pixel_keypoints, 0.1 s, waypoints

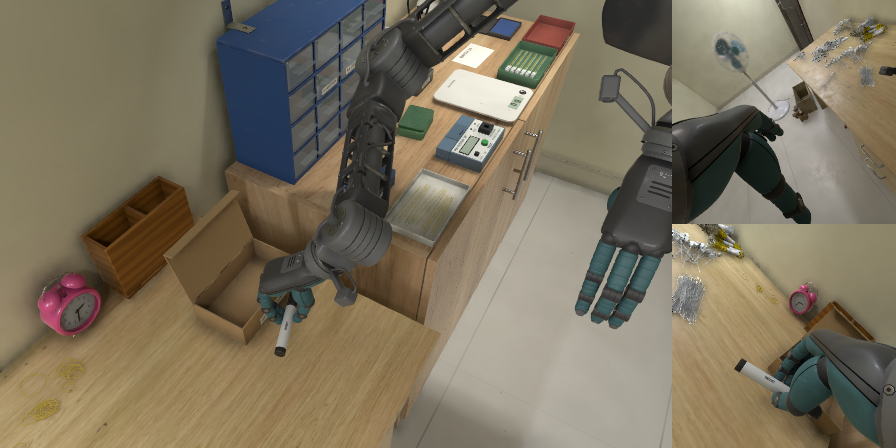R -78 146 864, 0 69 72, -99 -12 11, 13, tips 15 32 124, 23 60 126, 6 60 125, -10 43 56. L 297 52 602, 1 69 72, 51 -62 60, 96, tips 15 12 123, 21 -106 124, 4 -106 125, -13 -107 122. Base. Camera 786, -1 -70 -72

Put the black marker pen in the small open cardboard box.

R421500562435574558423573554t500503499i500498499m500497499r500499502 L805451500 B500500500
